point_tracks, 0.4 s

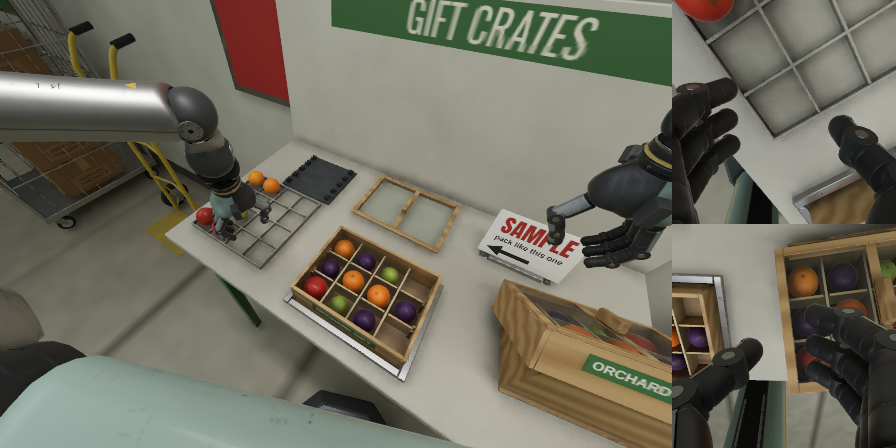R 381 31 407, 0 65 76, 89 34 -29, 30, tips 0 -24 144, 23 23 146, 0 23 146, -23 23 146. L -223 0 640, -4 51 86, 93 -30 21, 65, tips 0 42 145, 23 -40 147, 0 -41 147, -23 -40 146. Base. Camera 609, 0 -64 -77
0: (644.1, 184.6, 0.315)
1: (556.7, 236.6, 0.414)
2: (593.0, 247.9, 0.399)
3: (0.000, -0.024, 0.144)
4: (0.023, 0.023, 0.146)
5: (0.000, 0.023, 0.146)
6: (-0.023, 0.023, 0.146)
10: (230.8, 193.9, 0.536)
11: (262.8, 217.8, 0.649)
12: (228.7, 228.0, 0.631)
13: (0.000, 0.042, 0.145)
14: (0.023, -0.040, 0.147)
15: (0.000, -0.041, 0.147)
16: (-0.023, -0.040, 0.146)
base: (0.000, 0.000, 0.000)

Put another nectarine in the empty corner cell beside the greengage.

0: (643.9, 184.5, 0.315)
1: (556.4, 236.6, 0.414)
2: (593.0, 248.0, 0.399)
3: (0.000, -0.025, 0.144)
10: (198.0, 184.2, 0.565)
11: (234.0, 207.2, 0.680)
12: (200.6, 216.6, 0.662)
14: (0.023, -0.041, 0.147)
